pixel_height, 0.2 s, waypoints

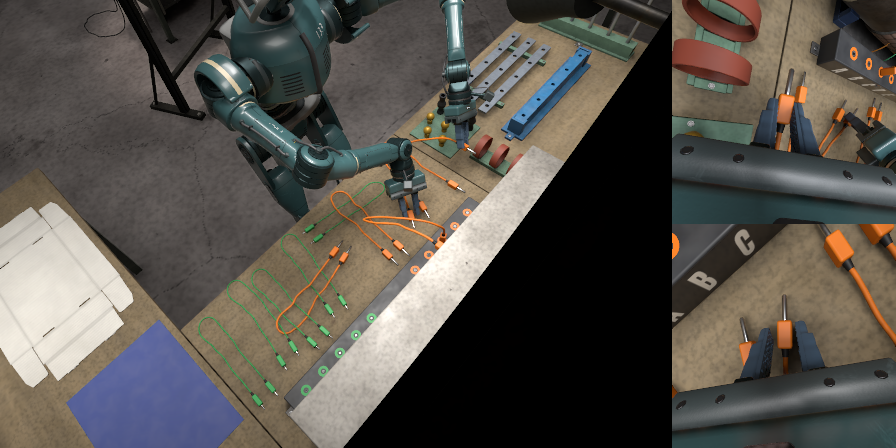R 124 1113 672, 17 86 -47, -94 0 -33, 27. L 293 1037 864, 11 78 -62, -64 -42 -65, 15. Base. Camera 1134, -8 86 50, 100 9 0

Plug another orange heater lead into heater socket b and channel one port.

R413201045500498500500 L462142098500500500485 B500500500
